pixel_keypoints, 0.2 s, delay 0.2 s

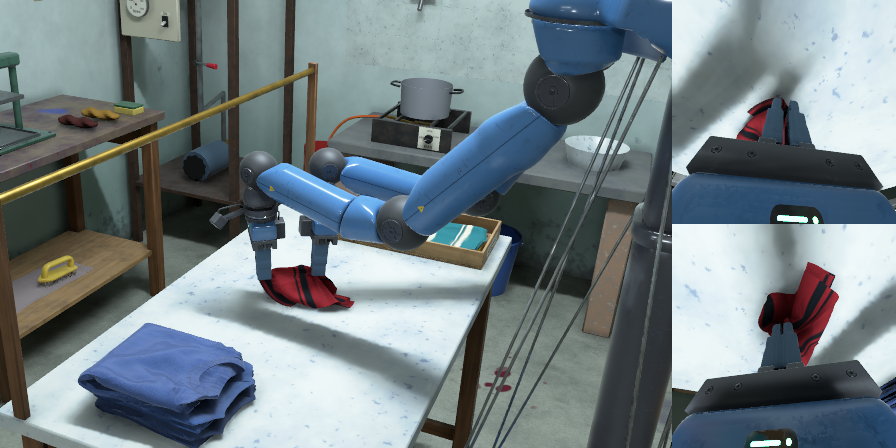R -38 94 1563, -9 93 35, 22 36 -91, 2. L -149 98 1538, 0 91 43, -21 -42 88, 10. Base. Camera 759, 5 -92 -39

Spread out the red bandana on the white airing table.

R482489525478565523479569527 L425495526425567523427574527 B500500500
